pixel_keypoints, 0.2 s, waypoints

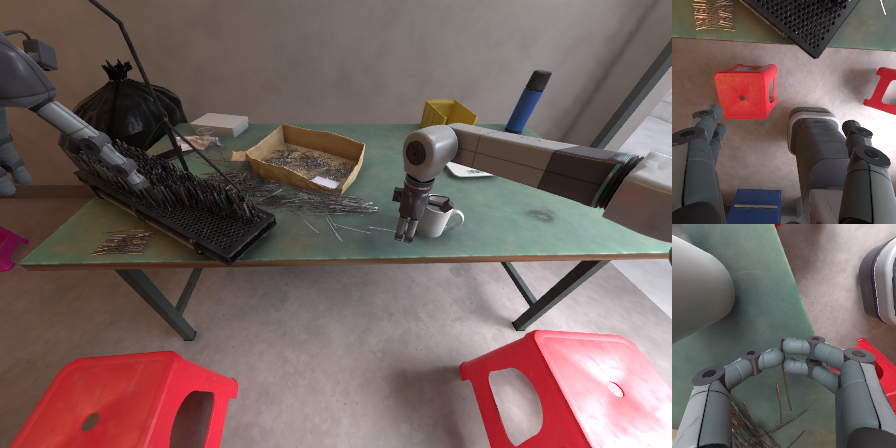R 173 27 628, -2 73 68, -33 64 -69, 0, tips 0 -9 129, 12 7 130, -12 7 130. L -326 -56 301, -2 73 68, 100 -1 4, 126, tips 0 75 145, 12 -74 147, -12 -74 147. Camera 487, 2 -73 -68

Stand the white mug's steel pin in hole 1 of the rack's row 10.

R582431439570490448569498447t500502499i500499499m500498498 L144260500297430500175431500
